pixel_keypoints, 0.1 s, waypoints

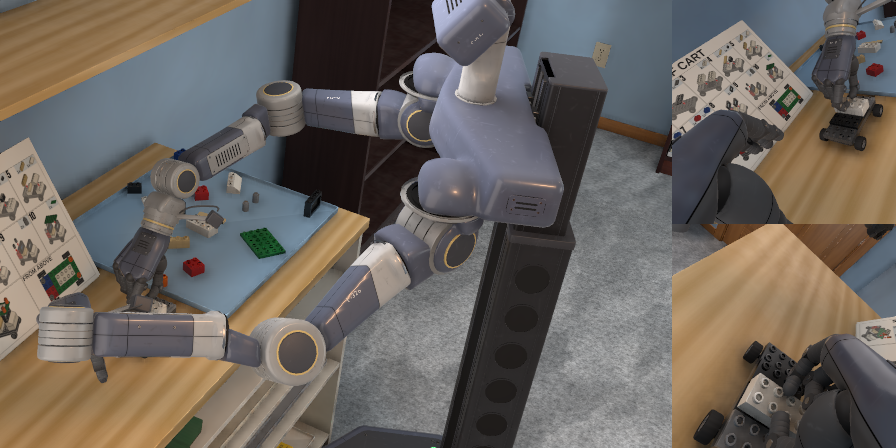R -346 147 1654, -12 85 51, -39 43 -81, 8, tips 18 31 107, 18 62 108, 6 45 64, -10 43 57, -21 41 52. L -371 182 1379, 2 62 78, 42 71 -57, 96, tips 15 12 123, 21 -106 124, 4 -106 125, -13 -107 122, -28 -104 102. Base. Camera 1098, 11 -84 -53

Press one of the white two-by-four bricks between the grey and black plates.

R311539502313618500307625504t500504498i501494497m500500500r500500500l500500499 L237610501267722500246633500 B500500500
